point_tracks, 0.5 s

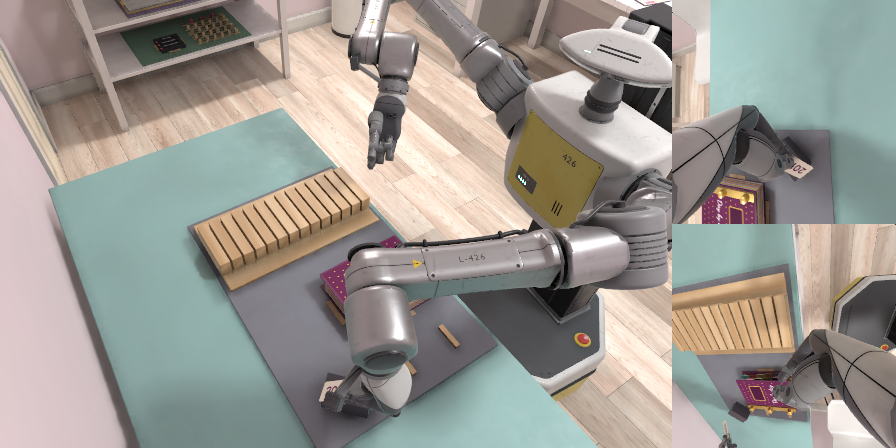R 74 -133 1053, -22 83 -51, 3 53 85, 0, tips 17 39 134, 17 63 135, 7 47 80, -11 43 71. L 19 252 766, -52 27 81, -75 -60 -28, 0, tips 18 -47 133, 18 -56 136, 7 -48 68, -12 -47 60. Base. Camera 853, 1 -67 -75
0: (381.1, 116.4, 1.114)
1: (371.1, 155.4, 1.045)
2: (370.9, 161.5, 1.062)
3: (0.017, 0.039, 0.134)
4: (0.017, 0.063, 0.135)
5: (0.007, 0.047, 0.080)
6: (-0.011, 0.043, 0.071)
10: (397.0, 390.3, 0.669)
11: (342.6, 387.2, 0.764)
12: (352.5, 393.9, 0.769)
13: (0.018, -0.047, 0.133)
14: (0.018, -0.056, 0.136)
15: (0.007, -0.048, 0.068)
16: (-0.012, -0.047, 0.060)
base: (0.000, 0.000, 0.000)

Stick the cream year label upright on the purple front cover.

0: (381.1, 116.3, 1.114)
1: (371.2, 155.3, 1.045)
2: (371.0, 161.5, 1.062)
3: (0.016, 0.039, 0.134)
5: (0.007, 0.047, 0.081)
10: (377.3, 381.6, 0.670)
11: (347.6, 356.6, 0.785)
12: (353.2, 368.1, 0.787)
13: (0.023, -0.086, 0.110)
14: (0.028, -0.011, 0.105)
15: (0.007, -0.047, 0.068)
16: (-0.011, -0.046, 0.060)
